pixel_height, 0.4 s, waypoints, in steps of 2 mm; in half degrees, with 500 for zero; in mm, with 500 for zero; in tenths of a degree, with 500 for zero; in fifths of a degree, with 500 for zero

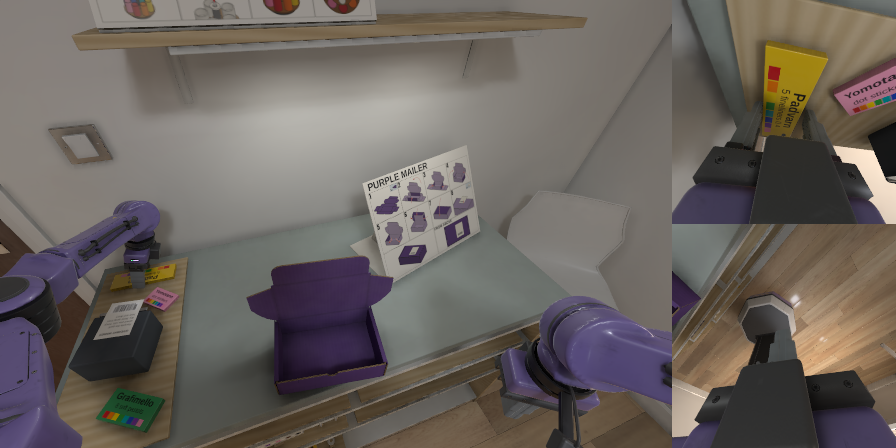R 275 495 143, 0 100 0, 97 0 -25, 0. L -552 617 500, -33 94 -10, 28 0 -96, 58. Base. Head 14 41. Camera 1467, 0 65 76, 100 0 0

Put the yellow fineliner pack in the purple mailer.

R511404486500500500501 L141274425500500500494 B500500500
